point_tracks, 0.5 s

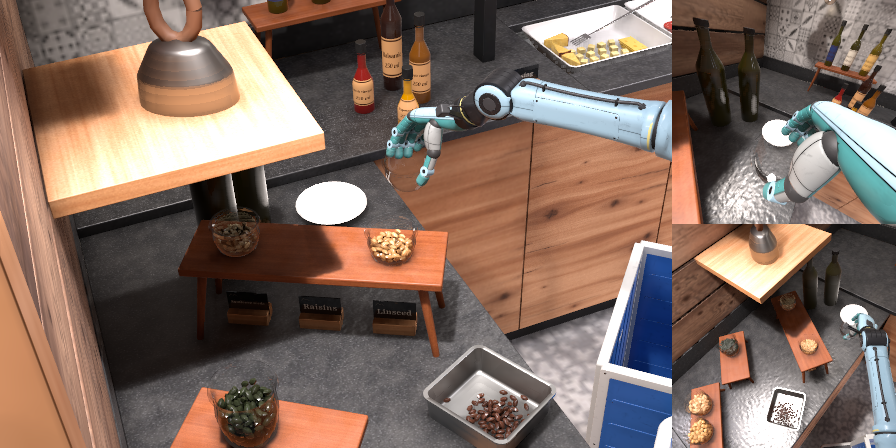R 147 -120 1833, -34 82 47, -48 -58 66, 83, tips 17 7 148, 25 109 149, 5 105 149, -15 102 145, -33 104 130. Camera 1275, -7 -80 -60
0: (431.0, 111.1, 1.776)
1: (421.7, 177.1, 1.799)
2: (394.5, 149.8, 1.866)
3: (0.017, 0.007, 0.148)
4: (0.025, 0.109, 0.149)
5: (0.005, 0.105, 0.149)
6: (-0.015, 0.102, 0.145)
7: (-0.033, 0.104, 0.130)

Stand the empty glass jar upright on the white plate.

0: (389.0, 111.6, 1.932)
1: (368.2, 168.1, 1.946)
2: (355.6, 147.6, 2.014)
3: (0.019, 0.038, 0.145)
4: (0.024, 0.091, 0.149)
5: (0.005, 0.094, 0.148)
